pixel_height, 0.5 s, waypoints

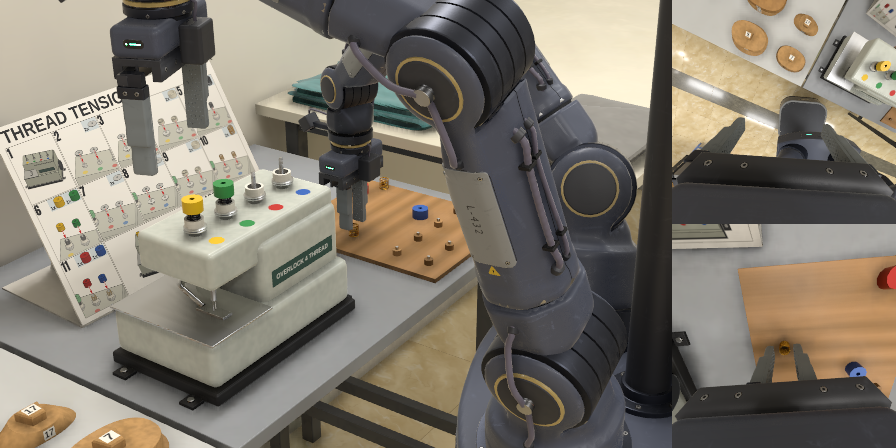R 2 768 1617, 0 100 0, 59 0 81, 27. L -166 378 983, 0 100 0, 28 0 96, 110. Base. Camera 808, -1 43 90, 100 3 0

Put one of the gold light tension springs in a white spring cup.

R352222031500500500482 L172136430500500500500 B500500500
